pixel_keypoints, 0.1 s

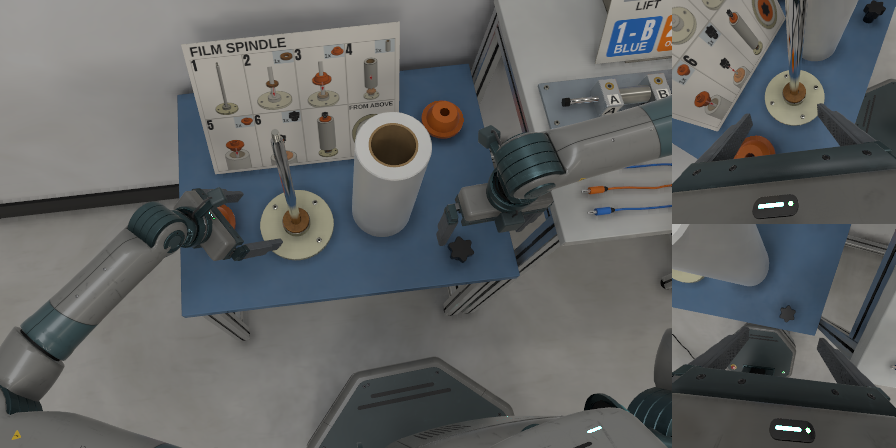R 254 11 932, 2 34 94, 98 -17 5, 128. L -162 -7 1062, 46 -6 89, 64 72 -27, 122. Camera 1096, -1 -34 -94

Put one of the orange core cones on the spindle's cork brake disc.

R661471500 L351493496413527497372451496
